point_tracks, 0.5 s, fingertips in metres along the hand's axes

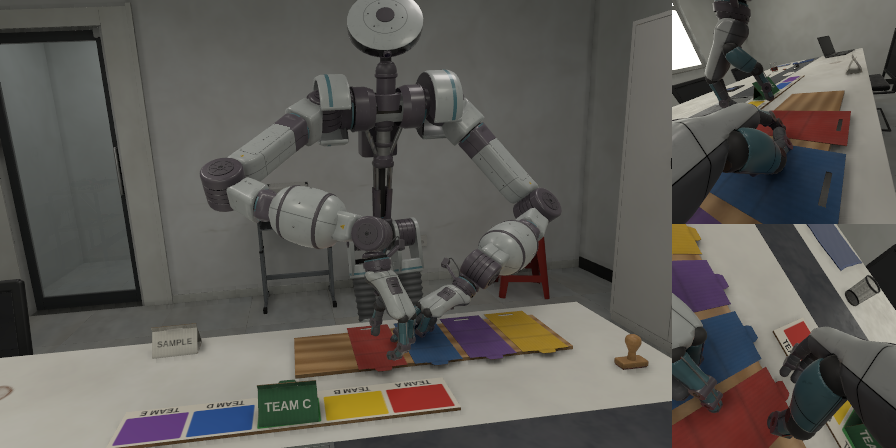R 118 271 1044, -20 89 40, 52 45 -73, 58, tips 21 19 153, 30 97 155, 6 98 154. L 216 303 1185, -36 89 27, 68 5 73, 0, tips 44 -96 117, 40 -136 150, 7 -50 81. Base. Camera 564, -6 -98 -21
0: (398.4, 296.4, 0.996)
1: (375.5, 328.5, 1.072)
2: (395.6, 349.6, 1.016)
3 thumb: (0.021, 0.019, 0.153)
4 index: (0.030, 0.097, 0.155)
5 middle: (0.006, 0.098, 0.154)
10: (435.2, 298.8, 1.153)
11: (418.3, 336.4, 1.193)
12: (414.1, 337.4, 1.178)
13 thumb: (0.044, -0.096, 0.117)
14 index: (0.040, -0.136, 0.150)
15 middle: (0.007, -0.050, 0.081)
base: (0.000, 0.000, 0.000)

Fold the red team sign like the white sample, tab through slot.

0: (400.7, 310.6, 1.013)
1: (380.3, 345.5, 1.082)
2: (401.9, 364.5, 1.023)
10: (435.9, 305.6, 1.158)
11: (419.0, 342.8, 1.198)
12: (414.9, 343.9, 1.183)
15 middle: (0.007, -0.050, 0.080)
